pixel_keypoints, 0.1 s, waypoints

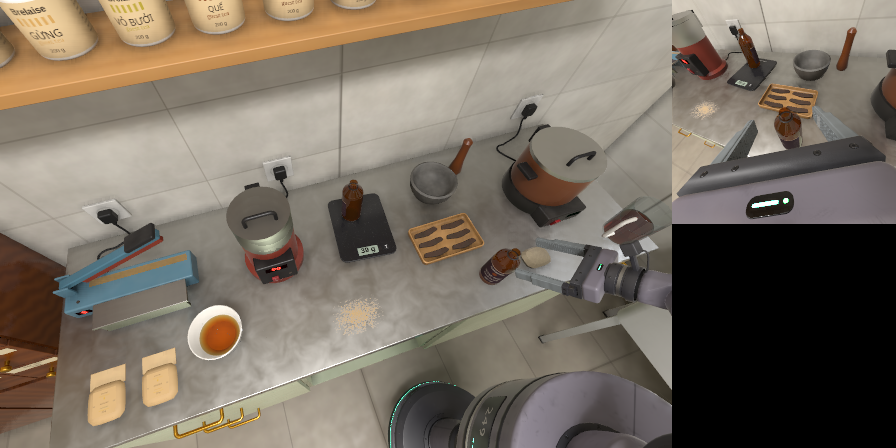R 462 81 751, -59 -18 79, 67 -66 35, 95. Camera 864, 0 -50 -87

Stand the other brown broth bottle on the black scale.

R758603529686601532709555532
